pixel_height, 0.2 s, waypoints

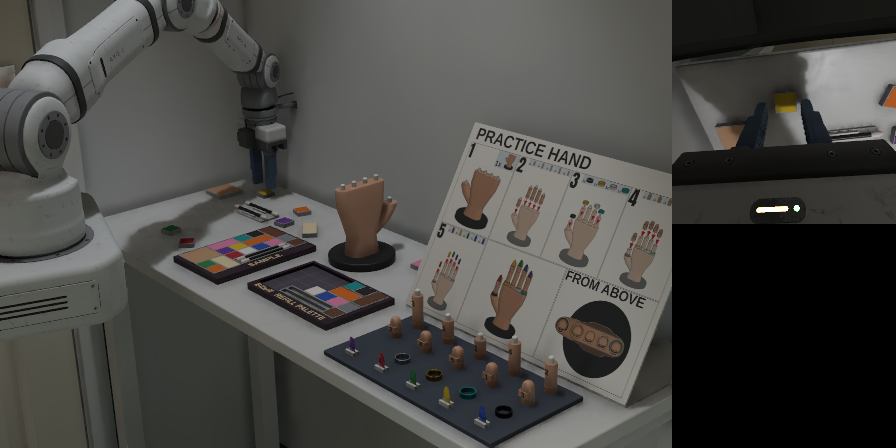R -171 704 2116, -1 100 0, 60 0 -80, 37. Base. Camera 737, -1 35 93, 100 4 0

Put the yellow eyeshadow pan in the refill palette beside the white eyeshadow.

R264184023 B500500500
